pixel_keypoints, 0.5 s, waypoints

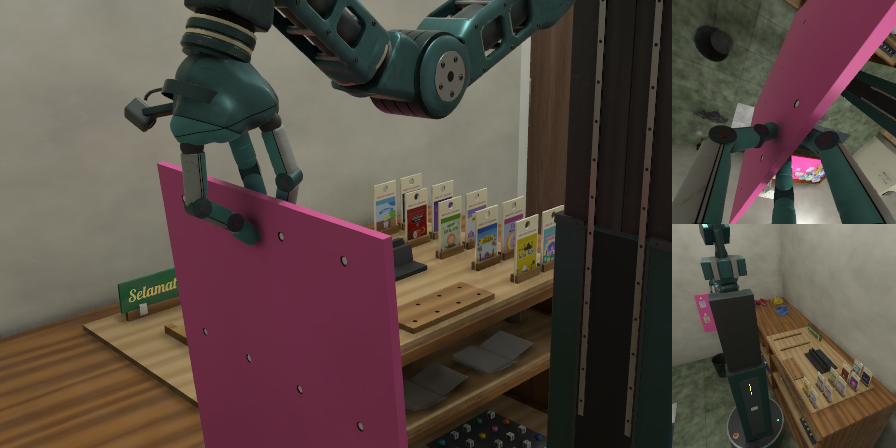R -65 1 763, 28 89 35, 78 -42 46, 1, tips 0 -16 149, 4 2 150, -5 3 151. Base. Camera 676, -4 -95 -30

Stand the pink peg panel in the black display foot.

R387306501394520484462468517t500536474i458476443m544475439 B364500500
